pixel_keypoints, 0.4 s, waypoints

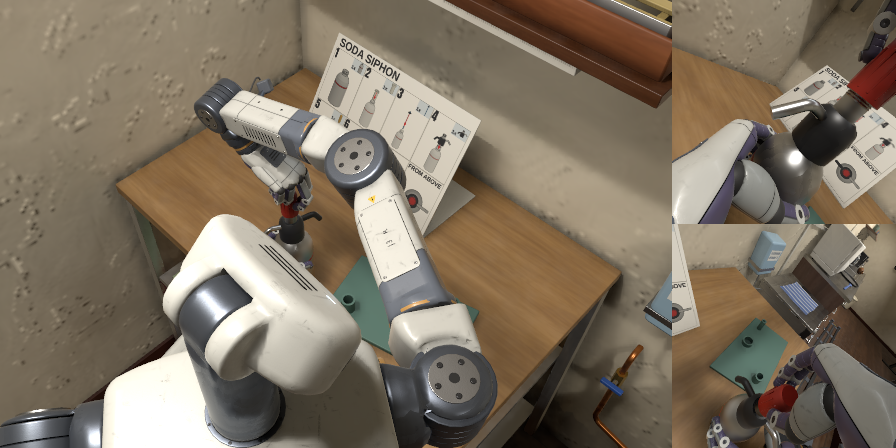R -86 -49 1305, 3 63 78, 87 36 -33, 24, tips 15 26 124, 24 65 125, 6 66 125, -10 43 56, -22 42 51. L -78 52 1431, 88 -15 46, 42 70 -57, 70, tips 15 -5 125, 21 -90 126, 4 -90 126, -12 -92 122, -27 -92 108. Base. Camera 1240, -1 -64 -77

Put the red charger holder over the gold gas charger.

R447392499439455499467466500t500493500i500507500m500507500r500500503l500499501 L406552500469557503454517497t501477499i500511501m500504500r500504500l500500500 B500500500
